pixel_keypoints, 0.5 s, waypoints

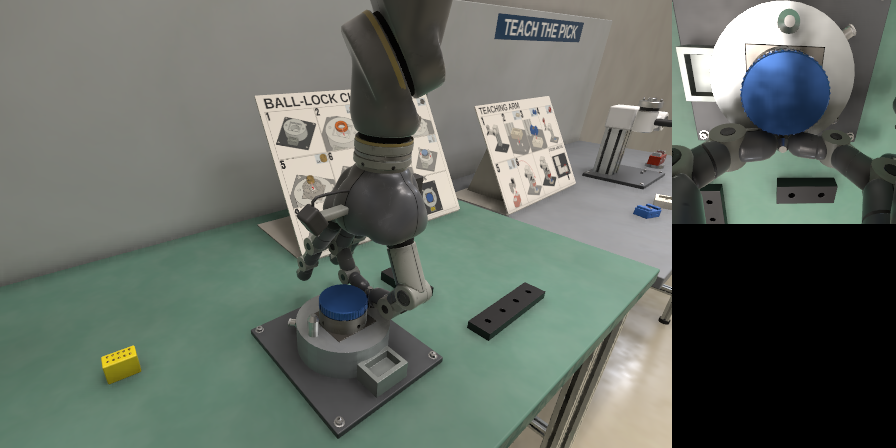R 40 93 464, -4 89 46, -61 -39 69, 7, tips 0 -17 155, 30 99 175, 0 13 158, -30 103 173. Base. Camera 337, 1 -91 -43

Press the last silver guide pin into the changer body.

R539476497536612502526600492t500516492i500500500m500476486r500505497 B500500500
